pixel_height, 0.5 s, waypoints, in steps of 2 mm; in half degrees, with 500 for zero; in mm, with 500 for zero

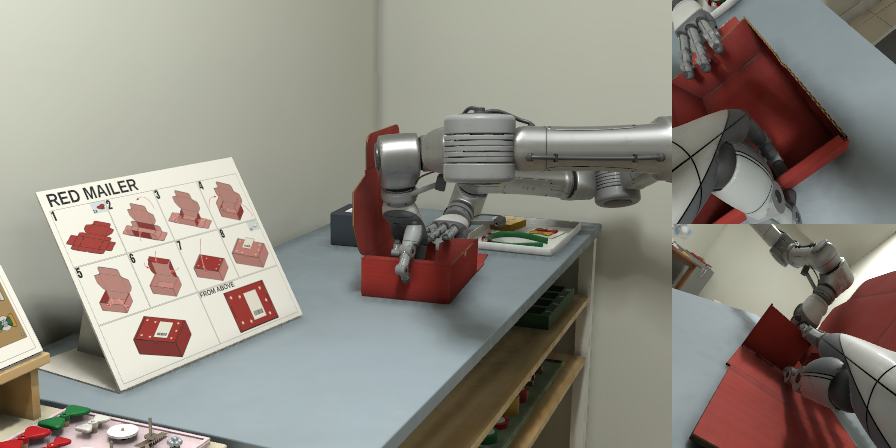R 226 513 1946, -24 84 -49, -33 -55 -77, 61, tips 26 88 116, 38 161 95, 6 170 106, -25 161 100. L 128 465 1683, -14 90 -41, -33 -43 -84, 4, tips 17 -34 123, 20 -60 120, 7 -48 68, -11 -47 60. Camera 1259, 0 21 98, 100 0 0

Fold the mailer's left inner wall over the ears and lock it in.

R444274368503500496499t500500500i501499499m500500499r500485516 L406282396501499500510t500504499i498487502m500500506r500503507
